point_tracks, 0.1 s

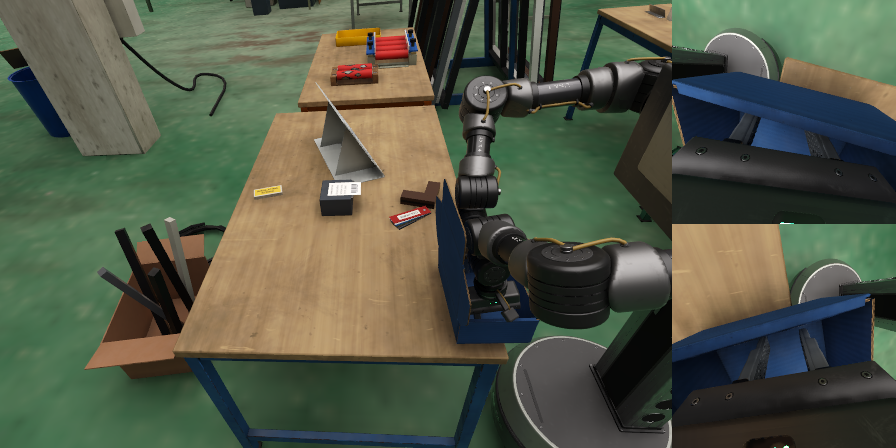R 394 120 1062, 31 67 68, 95 -21 -23, 42. L 386 243 925, 29 77 57, -95 19 24, 58. Base. Camera 1633, -9 -75 -65
0: (472.6, 238.3, 0.981)
1: (464.1, 267.7, 1.069)
2: (487.0, 263.6, 1.055)
10: (490.0, 289.7, 0.857)
11: (476.4, 324.8, 0.934)
12: (510.0, 320.6, 0.916)
base: (0.000, 0.000, 0.000)

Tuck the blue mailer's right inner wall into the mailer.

0: (472.6, 237.8, 0.985)
1: (470.4, 266.1, 1.069)
2: (480.5, 264.4, 1.063)
10: (489.1, 289.9, 0.857)
11: (483.5, 325.0, 0.928)
12: (502.9, 322.4, 0.917)
